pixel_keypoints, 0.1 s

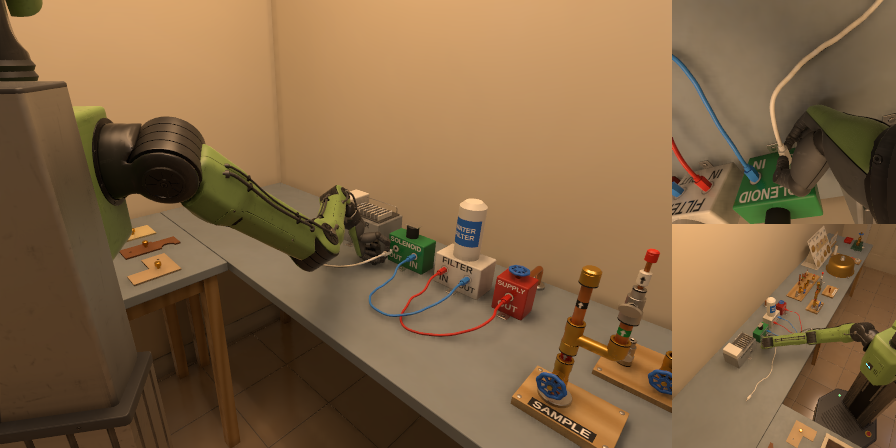R 155 85 1109, 95 30 -4, -23 81 54, 3, tips 18 33 106, 18 58 108, 6 44 63, -10 42 56. Base. Camera 567, 0 -92 -40

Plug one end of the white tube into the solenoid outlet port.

R514523502555539505553544501t500507496i501493496m500500500r500500500 B500500500
